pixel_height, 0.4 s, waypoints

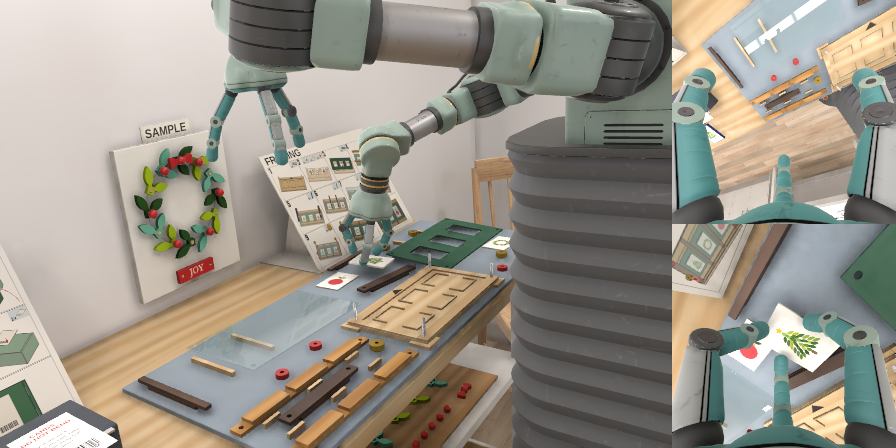R 22 437 1237, -19 97 12, 84 23 -49, 46, tips 0 -26 144, 31 13 146, -30 13 146. L -123 139 904, 0 100 0, 60 0 80, 142, tips 0 82 147, 71 -41 147, -71 -41 147. Base. Camera 492, -3 28 96, 100 9 0

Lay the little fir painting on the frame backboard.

R382280055499509499486t500500500i488498497m512498497 L263149352500500500500 B500500500
